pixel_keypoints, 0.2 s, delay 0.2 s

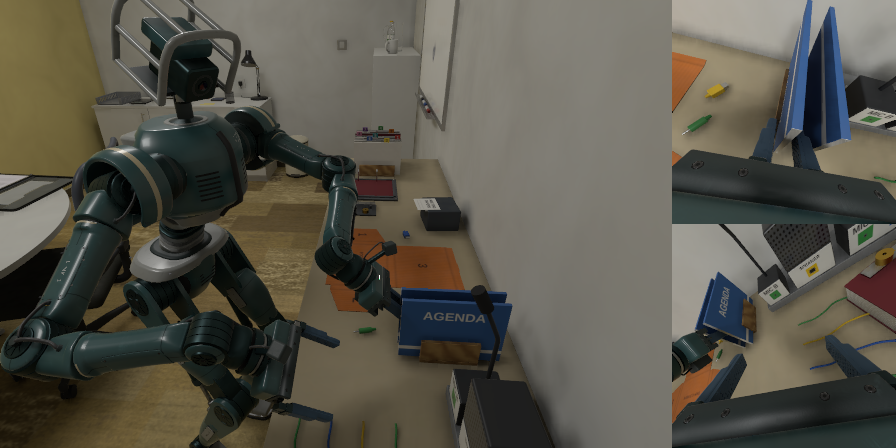R -14 254 650, 81 43 39, -9 77 -64, 110. L 153 190 838, 76 61 24, -10 47 -88, 22. Base. Camera 1435, -2 -88 -47

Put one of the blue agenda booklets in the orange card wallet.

R427695500 L529583500571636512569626489 B500500500
